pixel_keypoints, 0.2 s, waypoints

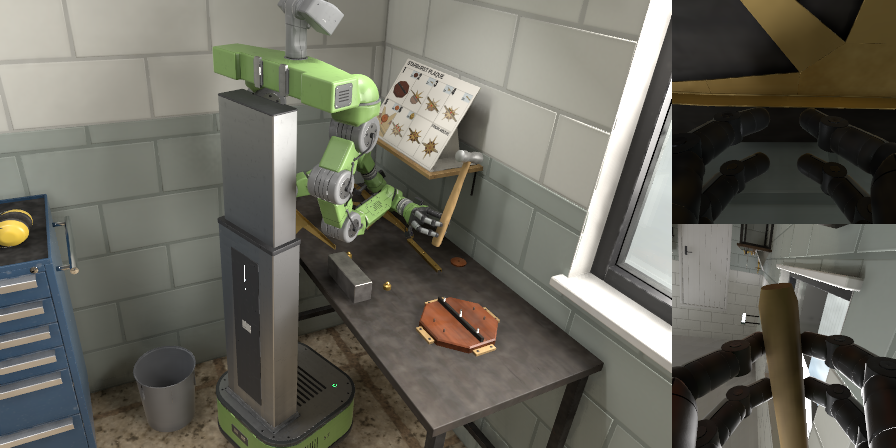R 331 15 1760, 58 42 -70, 79 -7 61, 17, tips 19 -16 146, 18 16 145, -18 19 146, -18 -14 146. L 197 -90 2198, 44 64 63, -43 -47 77, 20, tips 18 18 147, 18 -18 146, -18 -18 146, -18 18 146. Base. Camera 1864, 5 -88 -48

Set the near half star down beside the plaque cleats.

R577482500600505502605504497t501534480i499455470m499450462r499540474 L546439505555465507562474503t500500500i500500500m500500500r500500500 B501500499
